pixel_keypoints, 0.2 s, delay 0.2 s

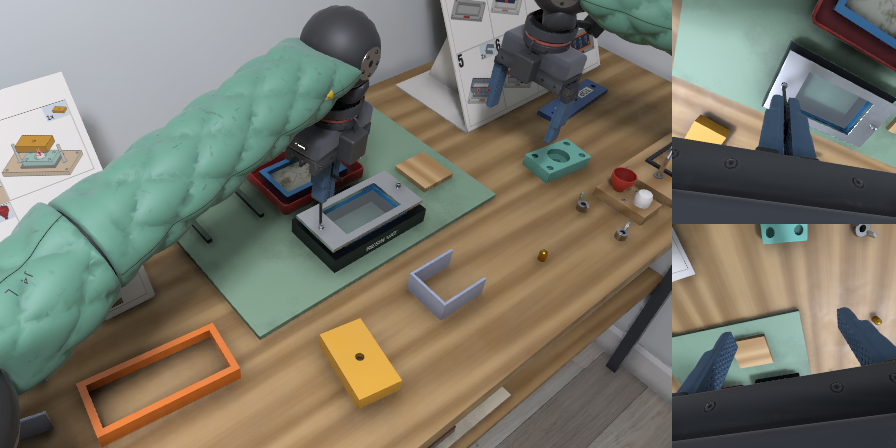R 281 -164 943, -6 71 70, 64 57 -52, 100. L -17 -45 820, -10 69 72, 61 -53 59, 4. Base. Camera 667, 6 -71 -70

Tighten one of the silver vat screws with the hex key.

R707229499 L496331502486438497489452499 B500500500
